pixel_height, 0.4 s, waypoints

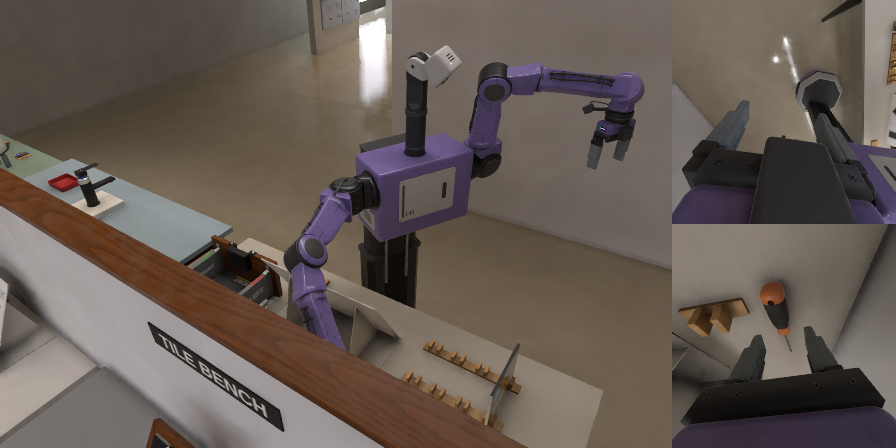R -115 1082 706, -37 90 24, -57 -1 -82, 55. L 748 658 1230, 0 100 0, -92 0 -39, 94. Base. Camera 1157, -4 56 83, 100 6 0

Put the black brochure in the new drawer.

R349374218496463490485 L605159499500500500500 B500500500
